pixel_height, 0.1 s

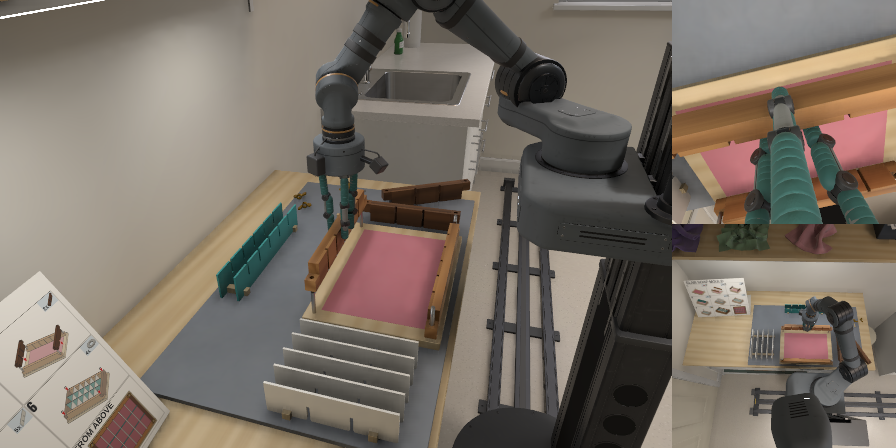R -5 543 920, 1 100 0, -21 0 98, 33. Base. Camera 671, -2 50 86, 100 3 0

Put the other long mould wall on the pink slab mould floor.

R341227124500500500491 B500500500
